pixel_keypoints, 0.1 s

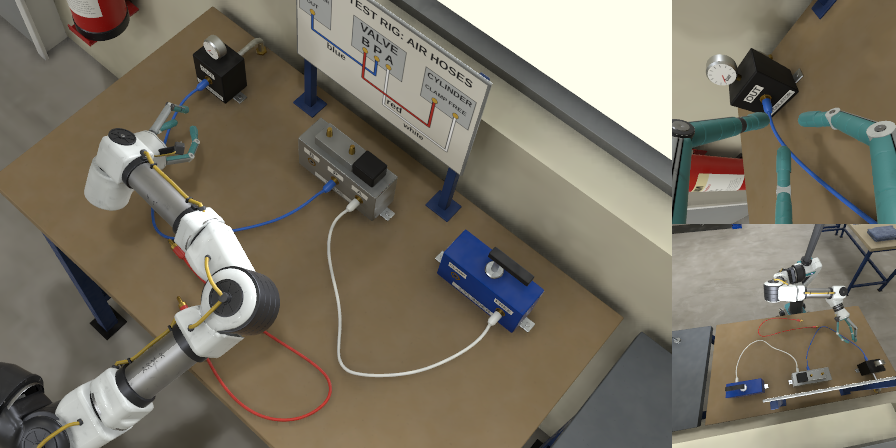R -310 -209 1725, 29 -47 83, -21 82 54, 34, tips 0 -23 199, 20 12 200, -20 12 199. Base. Camera 1556, 3 -46 -89

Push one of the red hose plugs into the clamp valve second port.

R336438476348377481349418481i500500500m500500500 B500500500
